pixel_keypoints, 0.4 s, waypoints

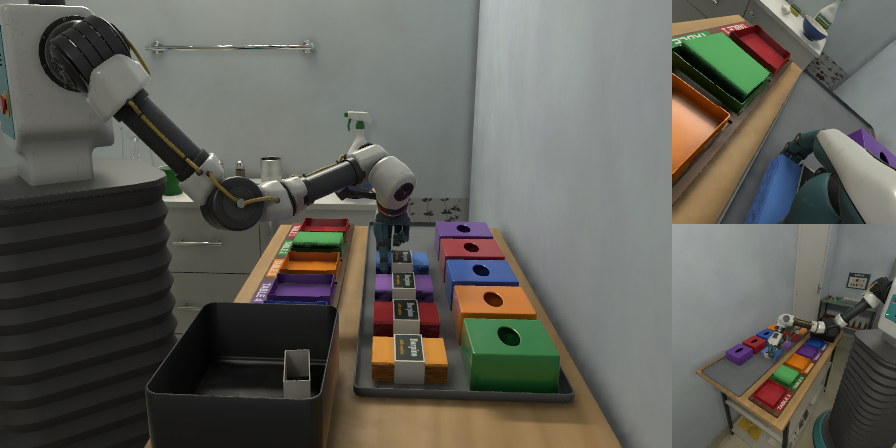R 104 75 1372, 1 96 28, 7 -28 96, 80, tips 14 -2 125, 24 92 125, 7 93 125, -10 40 66, -22 39 60. Base. Camera 486, -1 -96 -28

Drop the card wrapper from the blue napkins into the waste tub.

R547470500547561502547540498t501497499i499494500m500494500r500500500l501501499 B500500500
